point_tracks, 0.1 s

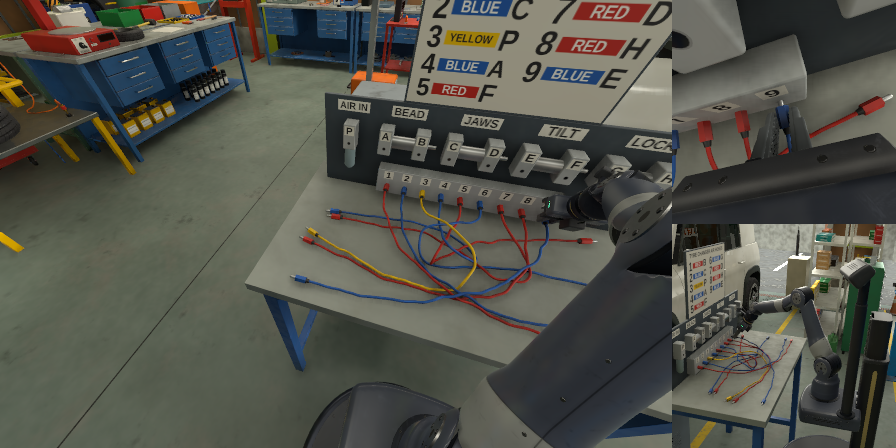R 563 -14 670, 17 17 97, 96 22 -20, 16. Base. Camera 531, 0 -69 -73
0: (581.2, 207.0, 0.554)
1: (538.4, 216.3, 0.674)
2: (553.5, 219.1, 0.667)
base: (0.000, 0.000, 0.000)

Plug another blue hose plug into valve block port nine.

0: (579.8, 204.1, 0.561)
1: (541.0, 214.3, 0.679)
2: (549.4, 215.8, 0.675)
